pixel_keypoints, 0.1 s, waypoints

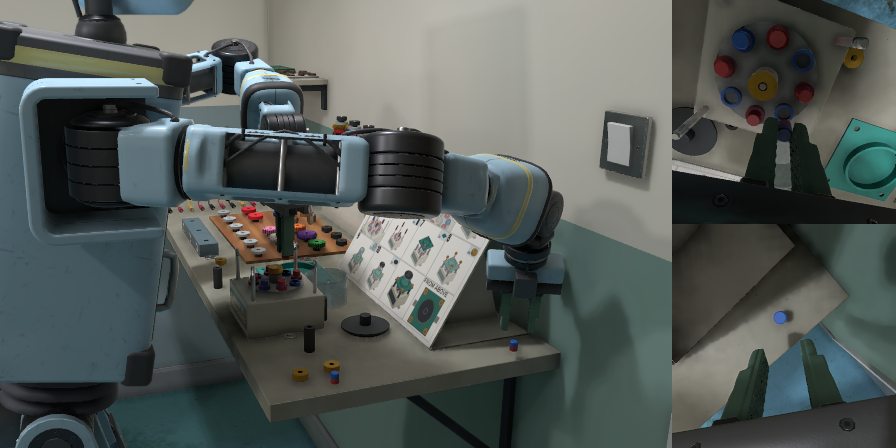R 290 157 1174, 3 87 50, 99 5 -15, 30. L -92 42 1338, 0 96 27, -44 -24 87, 13. Base. Camera 529, 1 -96 -27

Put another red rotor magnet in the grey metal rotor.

R683572512661657519692660519 L448437500445530498451536502 B500500500
